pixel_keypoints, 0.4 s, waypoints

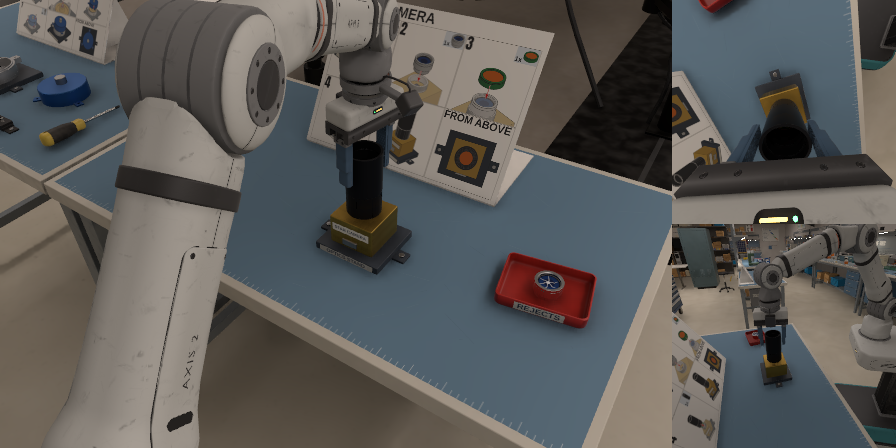R 43 -85 858, 2 76 65, -74 45 -51, 67. Camera 1499, -4 -76 -64

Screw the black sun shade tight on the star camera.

R528306500536392509519438488
